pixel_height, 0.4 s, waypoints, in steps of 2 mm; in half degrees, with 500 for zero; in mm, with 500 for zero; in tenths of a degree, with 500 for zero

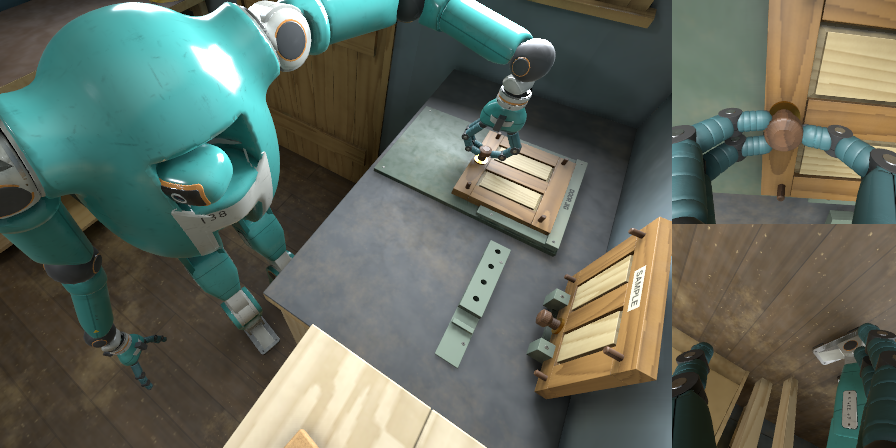R -607 1104 200, 20 97 -13, -13 16 98, 126, tips 0 -75 146, 12 74 147, -12 74 147. L 359 558 577, 0 100 0, 85 0 -53, 21, tips 0 21 129, 12 -17 130, -12 -16 130. Base. Camera 1461, -1 83 55, 100 1 0

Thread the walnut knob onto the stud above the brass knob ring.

R153360179499500499500 L483153451500498499507t500504500i500496500m500496500 B500500500
